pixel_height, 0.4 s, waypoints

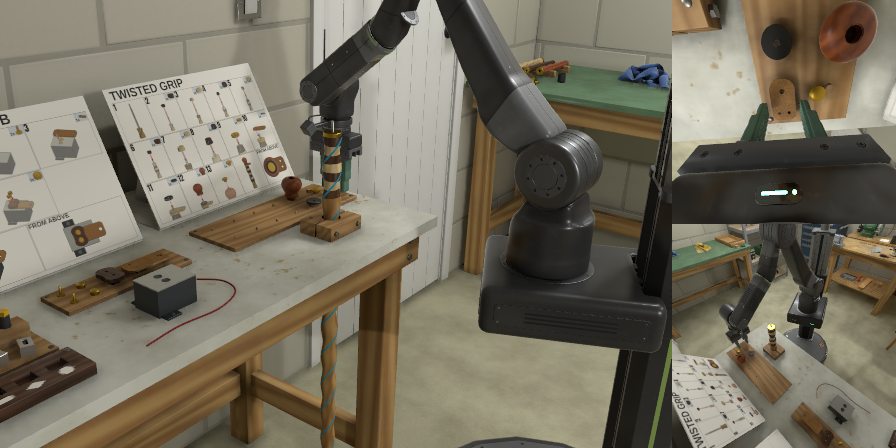R 8 560 1625, 0 100 0, -78 0 62, 42. Base. Camera 600, 1 37 93, 100 -2 0

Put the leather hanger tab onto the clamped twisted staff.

R334188027500500500500 B500500500
